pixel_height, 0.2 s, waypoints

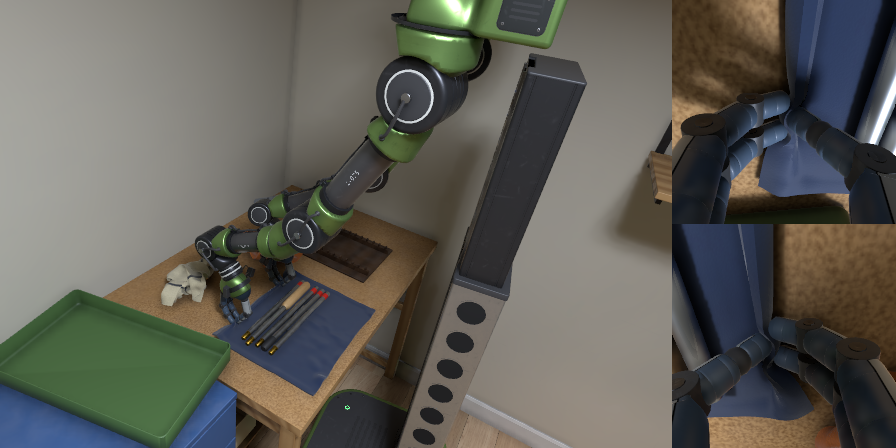R -66 922 1116, 2 100 -1, -87 2 50, 0, tips 0 -17 143, 12 -2 144, -12 -1 145. L -168 920 934, 2 100 -1, 87 -2 -50, 0, tips 0 10 145, 12 -5 147, -12 -4 147. Base. Camera 939, 7 52 85, 99 -13 0

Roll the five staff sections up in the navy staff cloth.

R278278024501500503500t500517493i500490495m500488493 L235315024501500503500t500478489i500517491m500517491 B500500500
